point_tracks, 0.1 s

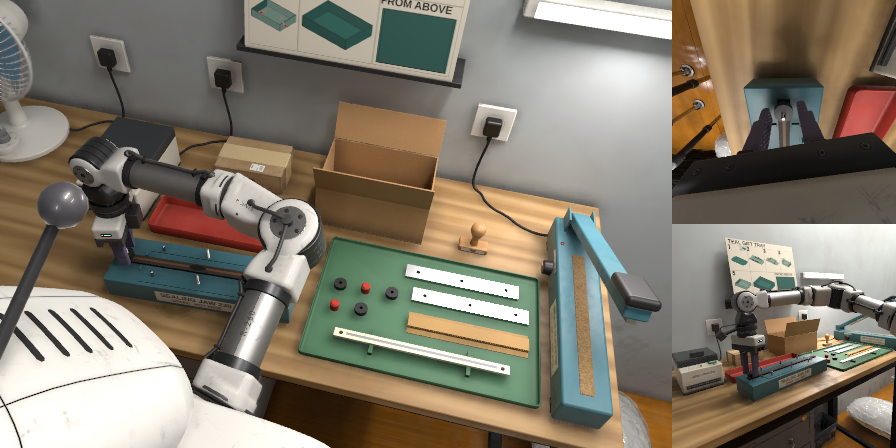R -403 51 1099, -5 68 73, -5 -73 68, 36. Base. Camera 945, 5 -67 -74
0: (110.3, 205.5, 1.011)
1: (122.3, 260.7, 1.080)
2: (128.0, 238.5, 1.117)
base: (0.000, 0.000, 0.000)

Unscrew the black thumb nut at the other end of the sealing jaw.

0: (110.5, 206.9, 1.012)
1: (123.6, 258.3, 1.087)
2: (127.5, 242.8, 1.114)
